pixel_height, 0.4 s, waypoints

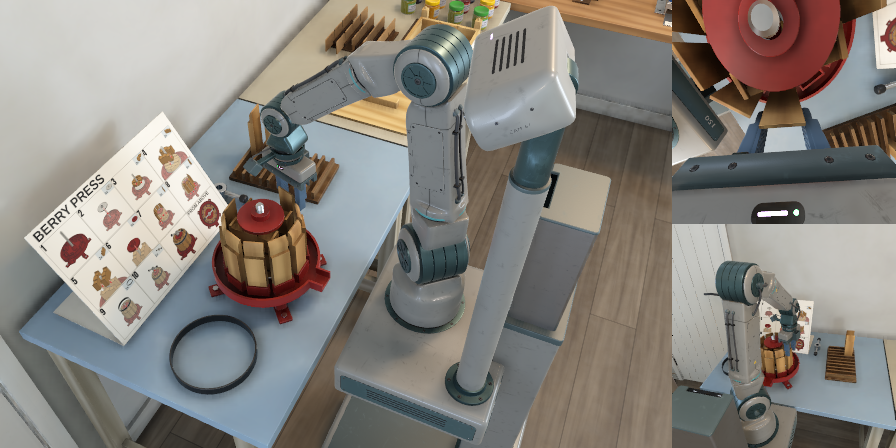R -97 969 972, 2 100 -1, -74 2 67, 39. Base. Camera 1146, 0 73 68, 100 0 0

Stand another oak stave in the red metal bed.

R292203163501500502490 B500500500
